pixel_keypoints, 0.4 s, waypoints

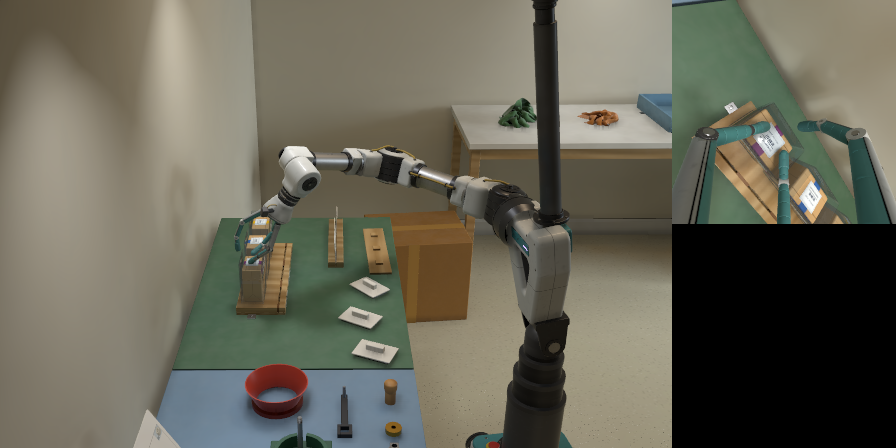R -251 84 2149, -56 74 37, -38 -63 67, 46, tips 0 -30 200, 26 15 199, -26 14 200. Base. Camera 1156, 0 -90 -43

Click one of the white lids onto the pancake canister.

R434481494415541492407516495t500501500i500500500m499500500 B500500500
